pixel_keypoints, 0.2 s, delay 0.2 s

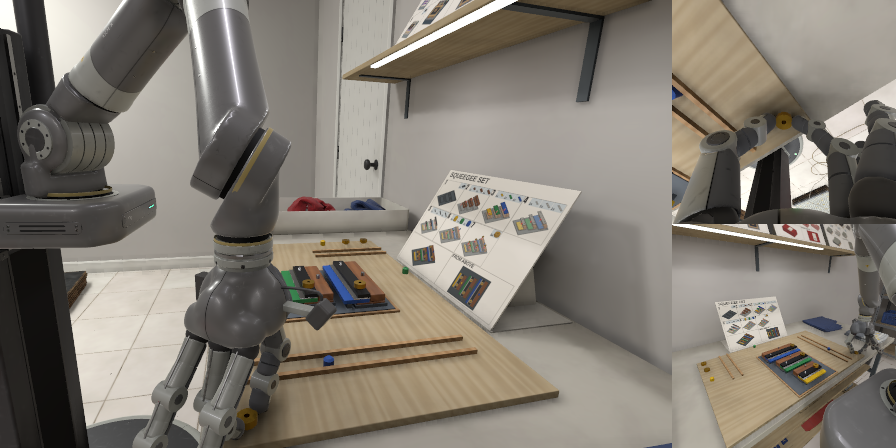R -102 211 415, -4 98 22, -43 18 -89, 21, tips 0 -23 176, 30 109 169, 0 21 178, -30 114 166. Base. Camera 341, 4 -97 -23

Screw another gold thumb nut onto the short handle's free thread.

R409620496418755481403775513t500504499i500497502m500494498r500495503 B500500500
